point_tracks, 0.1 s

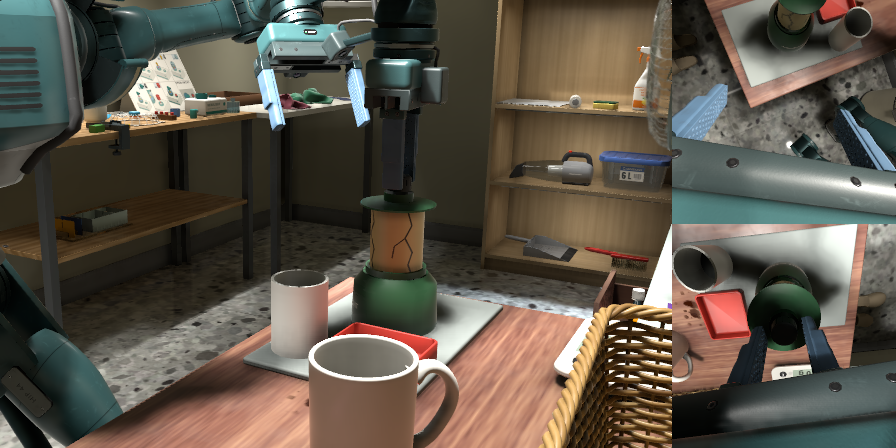R 68 -54 795, -2 97 25, 37 -23 90, 37. L -19 -134 936, 22 95 -21, -88 10 -47, 110. Camera 318, 2 -97 -24
0: (402.9, 58.3, 0.765)
1: (390.5, 177.4, 0.769)
2: (405.9, 168.7, 0.821)
10: (299.7, 31.1, 0.961)
11: (272.7, 118.4, 0.906)
12: (364.2, 114.8, 0.967)

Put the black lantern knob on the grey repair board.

0: (403.5, 58.3, 0.766)
1: (378.3, 175.5, 0.778)
2: (417.8, 170.5, 0.812)
10: (299.8, 31.1, 0.961)
11: (272.8, 118.4, 0.906)
12: (364.3, 114.7, 0.967)
